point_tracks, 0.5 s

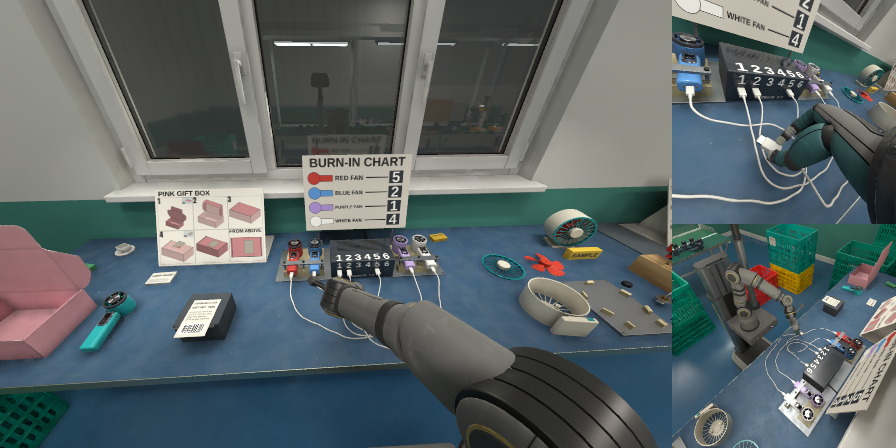R 28 221 639, -24 66 71, 72 -36 59, 6, tips 13 26 105, 13 49 106, 5 38 52. Base. Camera 617, 0 -85 -53
0: (358.3, 280.0, 0.554)
1: (341.8, 303.0, 0.631)
2: (348.0, 297.9, 0.646)
3: (0.013, 0.026, 0.105)
4: (0.013, 0.049, 0.106)
5: (0.005, 0.038, 0.052)
base: (0.000, 0.000, 0.000)

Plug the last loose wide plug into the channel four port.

0: (373.7, 275.2, 0.576)
1: (360.4, 294.2, 0.666)
2: (366.4, 292.3, 0.672)
3: (0.014, 0.036, 0.102)
4: (0.015, 0.039, 0.102)
